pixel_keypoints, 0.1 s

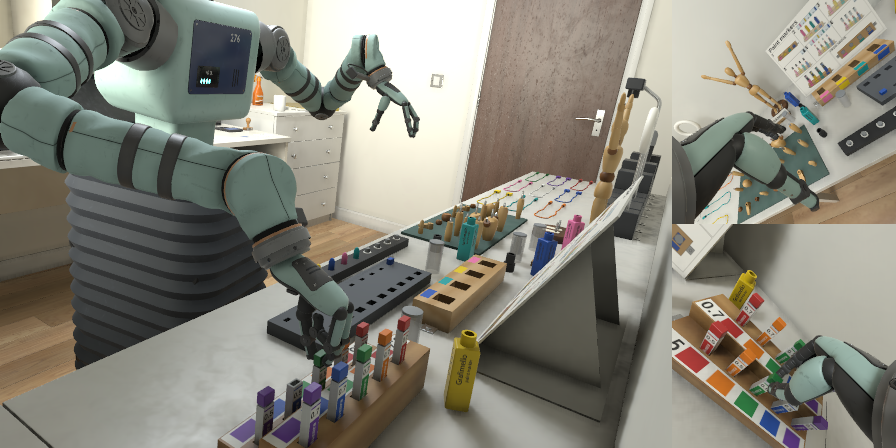R -17 147 567, -8 95 31, 81 24 -53, 2, tips 13 29 104, 14 48 105, 6 38 53. L 137 -228 1226, -10 95 29, -91 -21 36, 81, tips 13 10 103, 18 -89 104, 3 -90 105. Base. Camera 396, 10 -95 -29

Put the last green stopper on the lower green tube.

R491546499474687501493700497t500498500i500502500m500500500 L562283500536355500575363500t500500500m500500500 B500500500
